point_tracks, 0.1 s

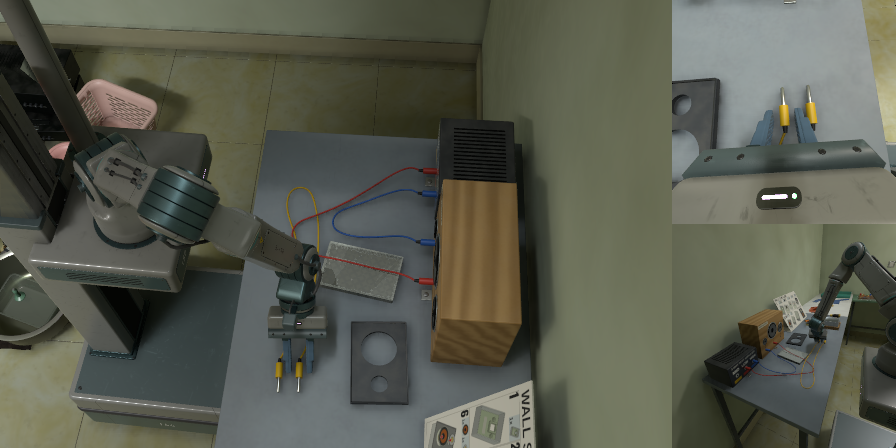R -72 278 1501, 1 93 36, -100 0 2, 30. Camera 2252, -3 -50 -86
0: (296.5, 310.4, 1.458)
1: (310.8, 365.0, 1.501)
2: (285.5, 364.9, 1.502)

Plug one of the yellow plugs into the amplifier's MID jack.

0: (296.3, 310.1, 1.458)
1: (303.1, 364.7, 1.502)
2: (292.9, 364.6, 1.502)
